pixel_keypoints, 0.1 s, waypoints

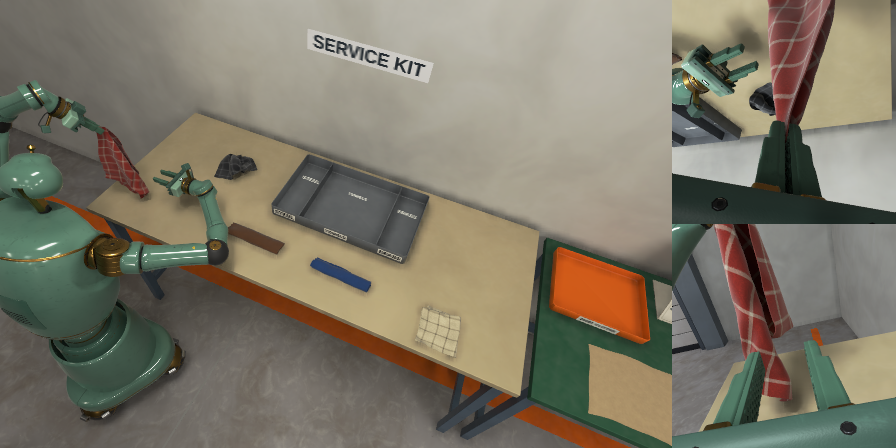R -707 -192 1548, -93 -30 20, 36 -71 61, 36. L -846 -337 1375, 44 30 85, -49 -71 51, 2. Base. Camera 1287, 7 -62 -78

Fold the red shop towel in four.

R346440498316434499325421499 L230330500264356498265360502 B500500500
